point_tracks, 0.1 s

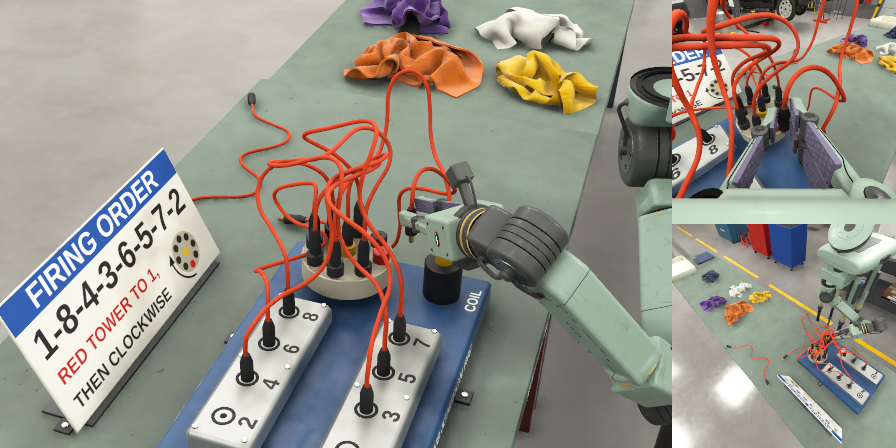R 110 -10 1254, -42 -14 90, 89 -26 37, 15. Base. Camera 911, 0 -82 -57
0: (465.2, 228.9, 1.146)
1: (405.6, 219.2, 1.247)
2: (427.8, 212.6, 1.260)
base: (0.000, 0.000, 0.000)

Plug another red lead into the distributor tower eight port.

0: (439.8, 227.1, 1.191)
1: (391.1, 210.8, 1.295)
2: (403.8, 207.4, 1.302)
